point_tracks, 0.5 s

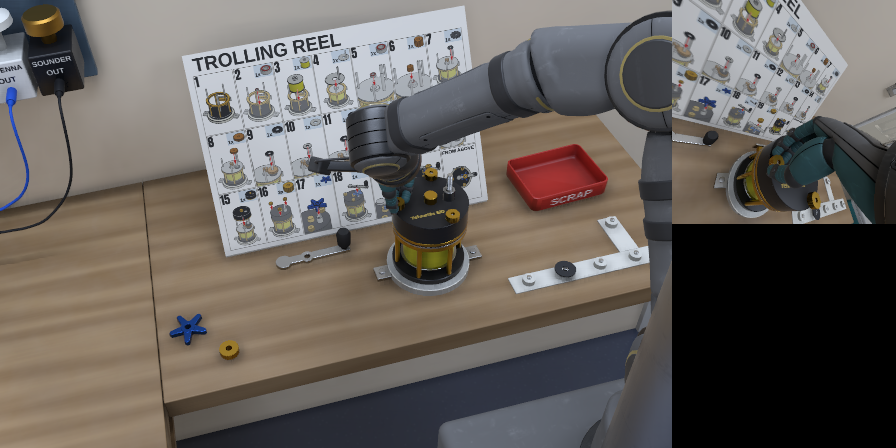R 82 -31 1013, 6 71 70, 36 -67 65, 11, tips 13 27 104, 20 50 105, 5 51 105. Base. Camera 1658, -6 -71 -70
0: (396.0, 128.1, 0.928)
1: (392.6, 207.1, 1.003)
2: (399.7, 192.1, 1.023)
3: (0.013, 0.027, 0.104)
4: (0.020, 0.050, 0.105)
5: (0.005, 0.051, 0.105)
base: (0.000, 0.000, 0.000)

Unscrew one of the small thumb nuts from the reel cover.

0: (396.6, 128.6, 0.929)
1: (402.4, 204.2, 1.007)
2: (391.9, 196.9, 1.018)
3: (0.013, 0.041, 0.100)
4: (0.019, 0.045, 0.103)
5: (0.005, 0.045, 0.102)
